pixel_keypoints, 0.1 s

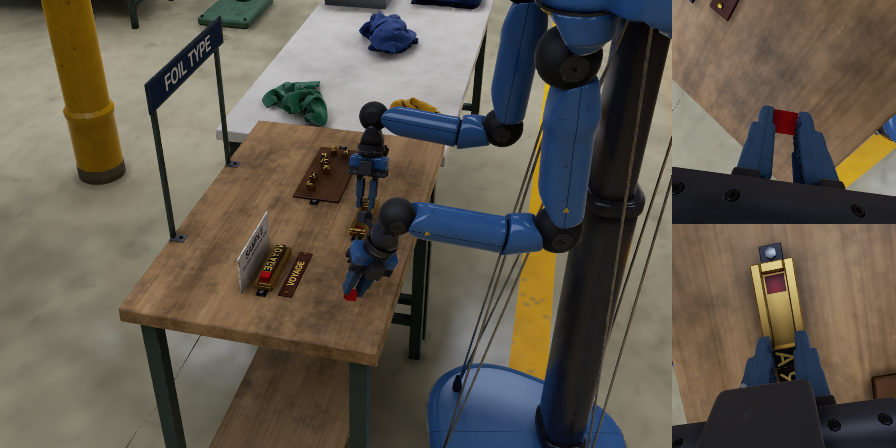R 76 -54 2056, -9 98 20, -97 -13 22, 21. L 39 138 1721, -37 69 62, 92 17 36, 21. Base. Camera 1171, -2 -82 -57

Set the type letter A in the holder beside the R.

R533401501535471502523468501 L539539500521595498512593502 B500500500
